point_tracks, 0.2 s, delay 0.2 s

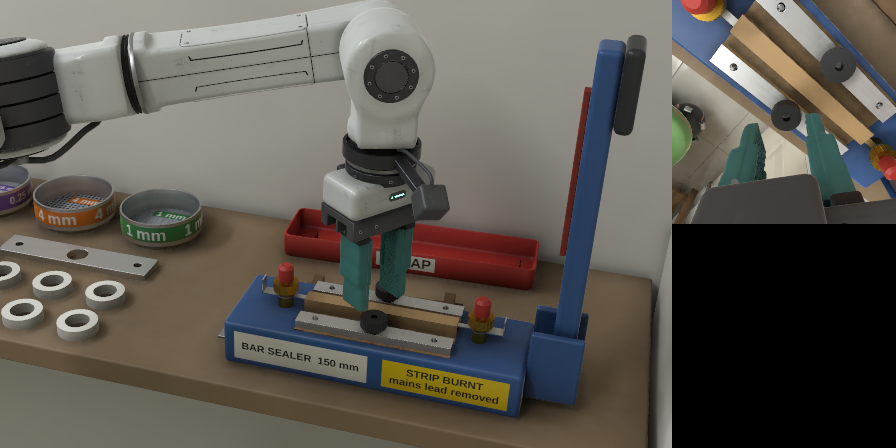R 36 60 959, -3 88 47, 80 -26 53, 34. Camera 618, 3 -88 -48
0: (379.5, 171.7, 0.902)
1: (350.9, 294.2, 0.945)
2: (395.2, 277.5, 0.973)

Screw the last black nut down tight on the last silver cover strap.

0: (379.7, 87.9, 0.845)
1: (321.0, 212.1, 0.904)
2: (425.6, 216.6, 0.901)
